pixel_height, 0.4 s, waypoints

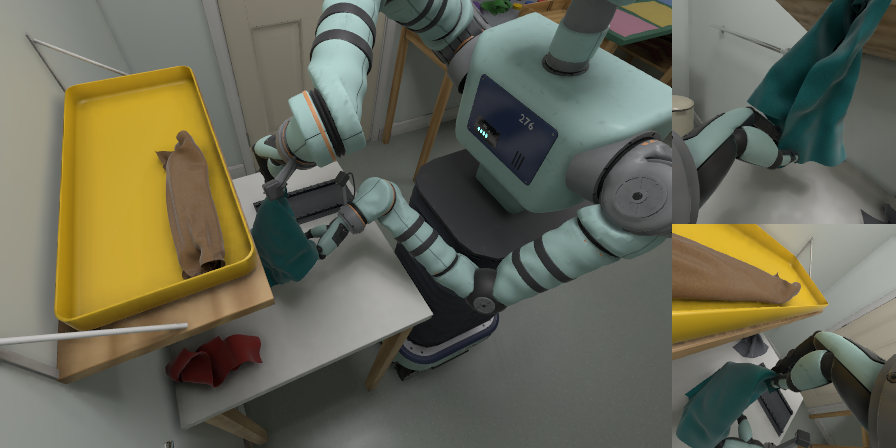R -84 392 365, -4 100 4, -67 -5 74, 0, tips 10 31 106, 18 42 105, 3 45 106. L -70 580 370, -91 41 8, 9 0 100, 0, tips 13 -31 105, 19 -40 105, 5 -41 106. Base. Camera 709, 2 80 59, 100 -3 0

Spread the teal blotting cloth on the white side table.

R274182318500493500500t505525490i498485493m500492496 L293247133498503498500t502477490i496513494m499507496
